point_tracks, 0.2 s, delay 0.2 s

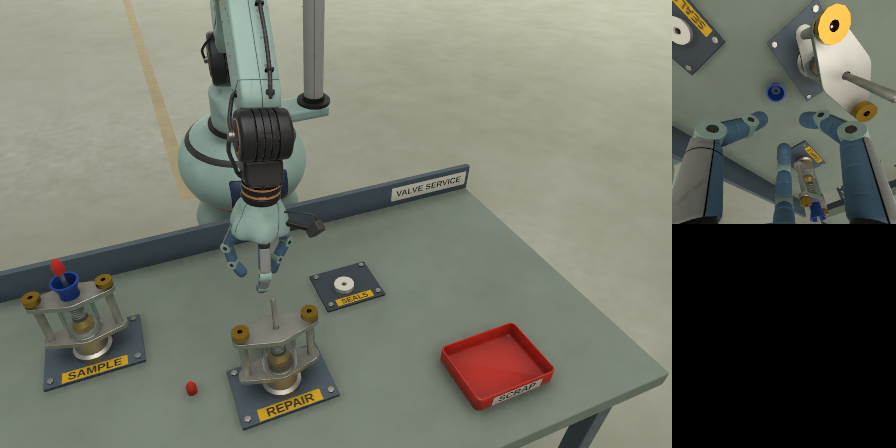R -129 82 846, -11 82 56, -69 35 -64, 42, tips 0 -30 146, 25 14 146, -25 14 146. Base. Camera 1566, 0 -79 -61
0: (259.4, 212.4, 0.779)
1: (272.0, 265.0, 0.866)
2: (242.9, 280.2, 0.827)
3: (0.000, -0.030, 0.146)
4: (0.025, 0.014, 0.146)
5: (-0.025, 0.014, 0.146)
base: (0.000, 0.000, 0.000)

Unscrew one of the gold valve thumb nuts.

0: (285.3, 184.9, 0.718)
1: (294.1, 255.3, 0.784)
2: (256.7, 249.7, 0.779)
3: (0.000, -0.027, 0.146)
4: (0.022, 0.013, 0.146)
5: (-0.022, 0.013, 0.146)
